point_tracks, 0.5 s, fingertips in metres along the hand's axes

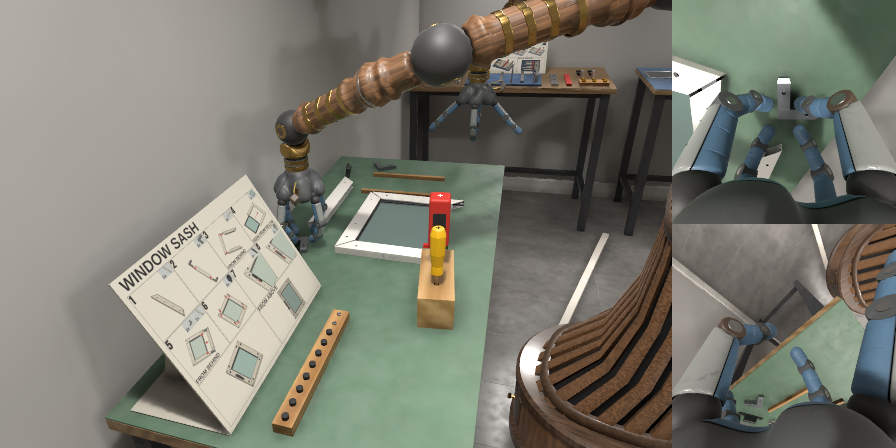R 483 -316 1762, 6 89 46, -33 45 -83, 36, tips 0 -27 179, 144 0 159, 0 28 179, -146 0 157. L -84 22 1320, 7 89 46, -71 36 -60, 48, tips 0 34 179, 34 0 179, 0 -34 179, -34 0 179. Base. Camera 653, -6 -89 -46
0: (475.7, 98.3, 1.707)
1: (474.2, 130.2, 1.785)
2: (472.6, 135.1, 1.739)
3 thumb: (0.000, -0.027, 0.179)
4 index: (0.144, 0.000, 0.159)
5 middle: (0.000, 0.028, 0.179)
6 ring: (-0.146, 0.000, 0.157)
10: (298.4, 189.3, 1.265)
11: (293.0, 236.4, 1.300)
12: (312.5, 226.6, 1.341)
13 thumb: (0.000, 0.034, 0.179)
14 index: (0.034, 0.000, 0.179)
15 middle: (0.000, -0.034, 0.179)
16 ring: (-0.034, 0.000, 0.179)
base: (0.000, 0.000, 0.000)

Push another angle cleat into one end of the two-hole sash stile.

0: (476.0, 98.1, 1.707)
1: (474.4, 130.1, 1.785)
2: (472.8, 135.0, 1.739)
4 index: (0.147, 0.000, 0.157)
10: (299.3, 194.8, 1.271)
11: (294.1, 241.3, 1.306)
12: (313.0, 231.7, 1.346)
13 thumb: (0.000, 0.032, 0.179)
14 index: (0.032, 0.000, 0.179)
15 middle: (0.000, -0.032, 0.179)
16 ring: (-0.032, -0.001, 0.179)
